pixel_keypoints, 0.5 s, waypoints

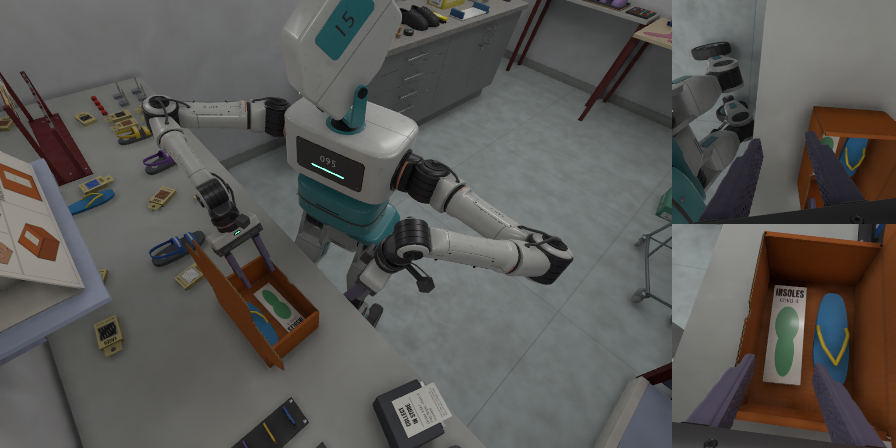R -213 140 929, 31 82 49, -73 53 -43, 66. L 51 149 815, -33 48 82, -53 62 -58, 50. Base. Camera 1730, 6 -65 -76

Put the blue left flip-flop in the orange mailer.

R380475512415516511383544504 L541563500 B500500500
